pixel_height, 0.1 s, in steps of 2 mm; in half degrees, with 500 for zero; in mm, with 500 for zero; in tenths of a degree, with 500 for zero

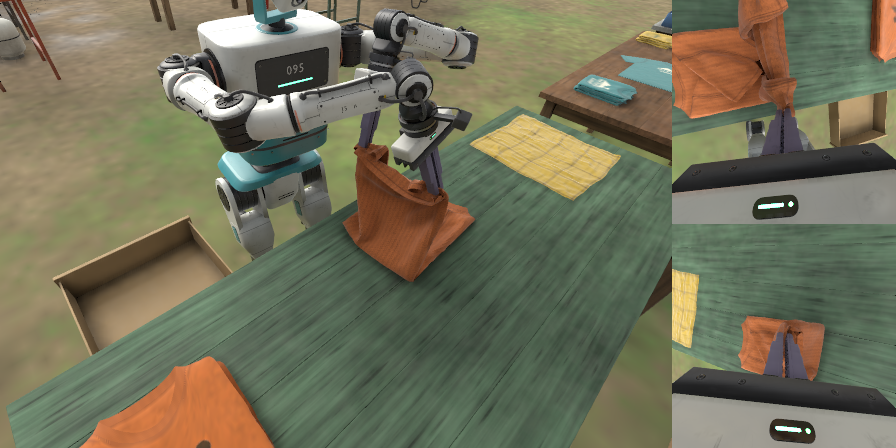R 239 480 603, 40 91 9, -66 36 -66, 5. L 95 478 771, -14 95 -28, -71 -29 -64, 3. Base. Camera 1544, 3 71 71, 100 -4 0

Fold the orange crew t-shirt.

R434186532500500500502 L364141533500500500497 B500500501
